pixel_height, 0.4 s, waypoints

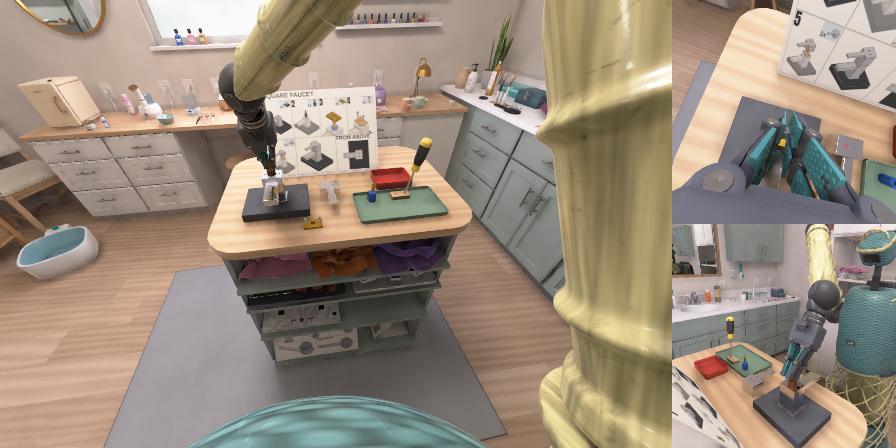R -199 302 640, -7 87 49, 99 0 13, 8. Base. Camera 463, -1 65 76, 100 2 0

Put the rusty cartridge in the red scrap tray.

R273143199500501500492 B500500500
